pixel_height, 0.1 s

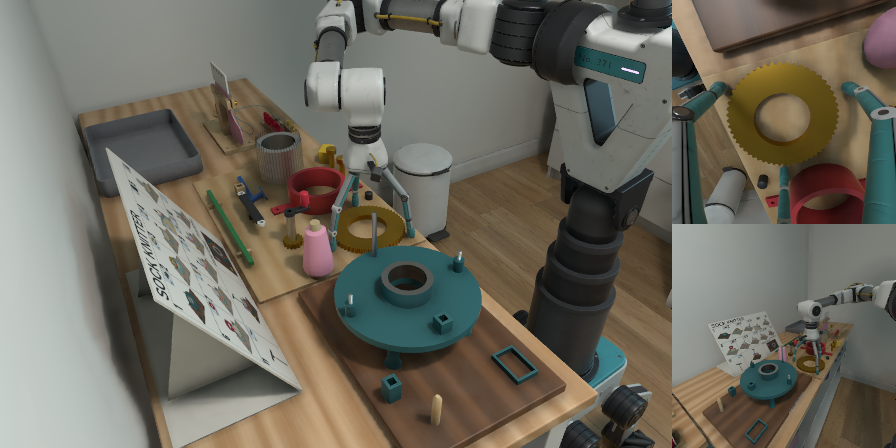R 31 629 859, 0 100 0, -95 0 31, 173, tips 0 -93 200, 80 47 200, -80 47 200. Base. Camera 648, -3 58 81, 100 5 0

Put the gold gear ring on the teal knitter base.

R365226019500500500493t500506500i495497500m505497500
